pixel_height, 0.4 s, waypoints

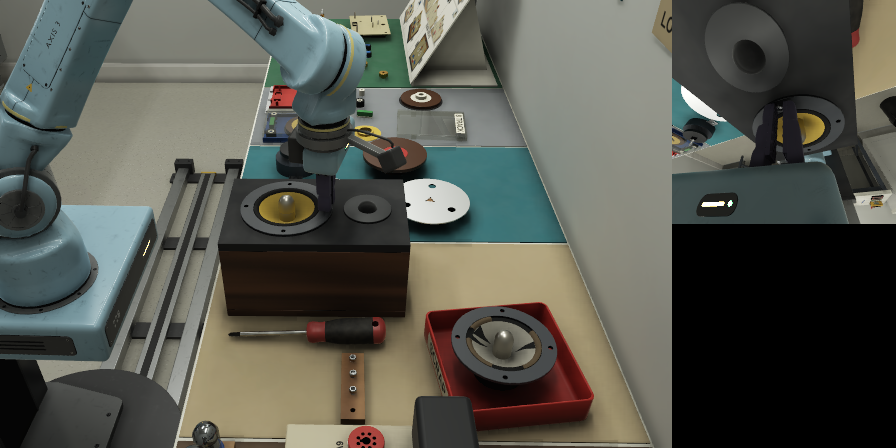R -16 497 721, 0 100 -1, -25 -1 -97, 7. Base. Camera 641, 0 60 80, 100 1 0

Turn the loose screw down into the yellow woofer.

R324197146500500499507 B500501500
